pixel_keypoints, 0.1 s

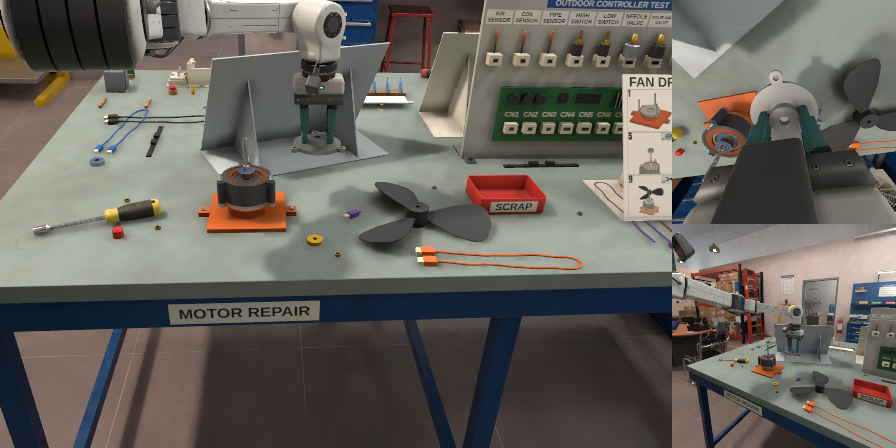R -38 -178 1206, -4 87 50, 99 -1 10, 42. Base. Camera 1479, 4 -86 -51

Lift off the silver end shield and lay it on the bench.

R492308527478392527503392526 B500500500
